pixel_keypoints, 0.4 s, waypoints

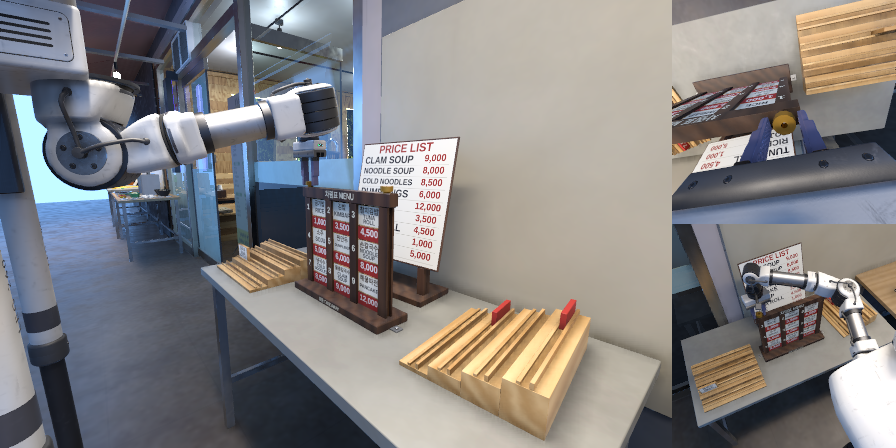R -80 -132 978, 2 98 19, -65 -13 75, 38. Base. Camera 391, -1 -98 -18

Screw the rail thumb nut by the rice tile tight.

R472376500475436515471435486 B500500500
